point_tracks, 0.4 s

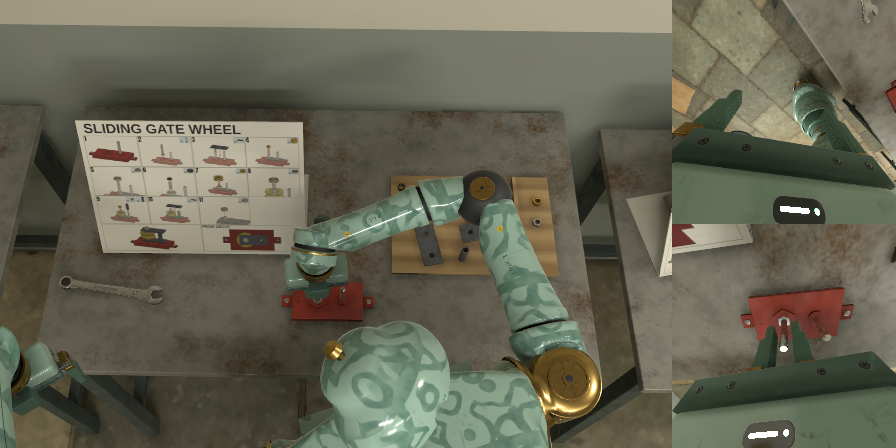R -36 130 1412, 0 44 90, 99 -10 5, 21. L -438 255 1081, 0 44 90, 84 -48 24, 110. Base. Camera 2222, 0 -44 -90
0: (315.0, 266.0, 1.305)
1: (305.9, 291.3, 1.411)
2: (326.7, 289.1, 1.413)
10: (6.8, 374.2, 0.973)
11: (80.2, 371.9, 1.096)
12: (-2.2, 418.9, 1.066)
base: (0.000, 0.000, 0.000)

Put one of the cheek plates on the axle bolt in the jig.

0: (318.2, 252.6, 1.260)
1: (306.2, 280.0, 1.366)
2: (332.4, 277.2, 1.369)
10: (6.8, 374.3, 0.973)
11: (80.3, 372.0, 1.096)
12: (-2.1, 419.0, 1.065)
